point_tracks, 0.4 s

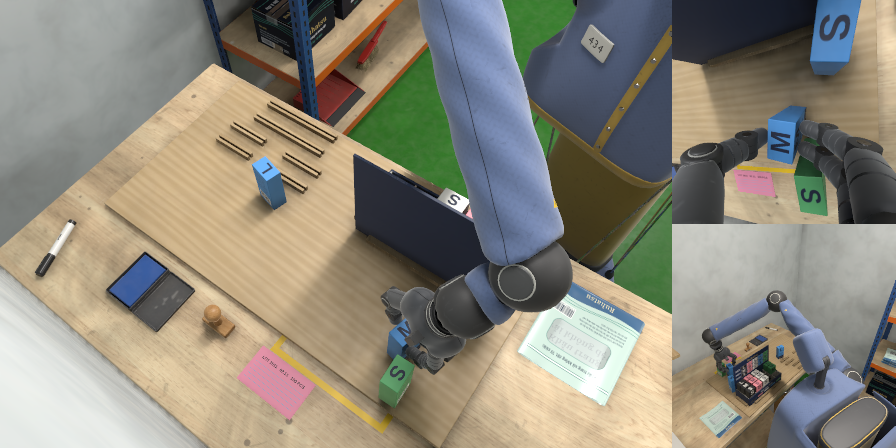R 122 182 932, -15 30 94, 63 77 -14, 38, tips 0 -31 176, 15 29 178, -15 30 178. Base. Camera 1916, -5 -51 -86
0: (429.8, 321.3, 0.819)
1: (396.4, 317.2, 0.936)
2: (418.7, 344.6, 0.928)
3: (0.000, -0.031, 0.176)
4: (0.015, 0.029, 0.178)
5: (-0.015, 0.030, 0.178)
base: (0.000, 0.000, 0.000)

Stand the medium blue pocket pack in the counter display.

0: (430.1, 320.7, 0.818)
1: (400.1, 321.3, 0.934)
2: (415.3, 339.9, 0.928)
3: (0.000, -0.027, 0.176)
4: (0.015, 0.025, 0.177)
5: (-0.015, 0.025, 0.177)
